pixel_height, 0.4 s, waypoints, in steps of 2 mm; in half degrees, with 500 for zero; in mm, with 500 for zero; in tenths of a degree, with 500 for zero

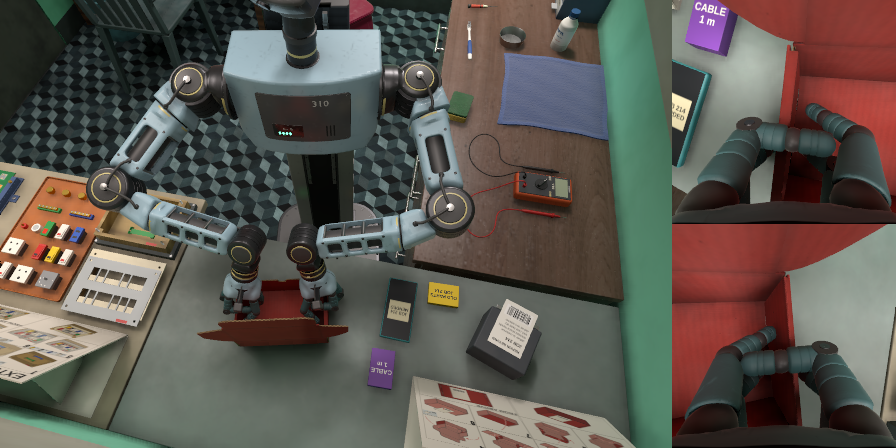R -262 989 290, -23 88 -41, -97 -24 5, 0, tips 19 -15 134, 19 -21 85, -19 10 127, -19 -20 132. L -49 997 297, 20 90 -39, -98 15 -14, 0, tips 18 30 131, 19 24 81, -19 -6 127, -19 14 128. Base. Camera 1834, -3 88 47, 100 3 0

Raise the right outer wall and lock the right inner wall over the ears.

R239315417501503502500t500513497i500500500m500484491r500505500 L328311415500500499501t500500500i500500505m500514491r500485494
